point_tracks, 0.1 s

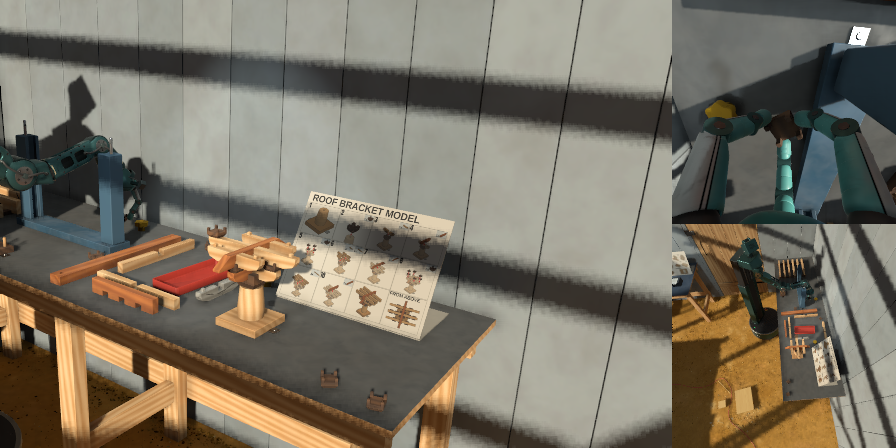R -694 -24 2083, -7 96 29, -83 11 -55, 34, tips 0 -26 153, 20 11 152, -24 14 153. Base. Camera 696, 7 -96 -29
0: (119.3, 179.3, 2.048)
1: (128.8, 214.7, 2.097)
2: (111.8, 216.4, 2.068)
3: (0.000, -0.026, 0.153)
4: (0.020, 0.011, 0.152)
5: (-0.024, 0.014, 0.153)
base: (0.000, 0.000, 0.000)

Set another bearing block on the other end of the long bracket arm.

0: (119.0, 170.8, 2.040)
1: (126.2, 206.7, 2.085)
2: (113.9, 207.8, 2.064)
3: (0.000, -0.020, 0.151)
4: (0.017, 0.009, 0.151)
5: (-0.018, 0.008, 0.151)
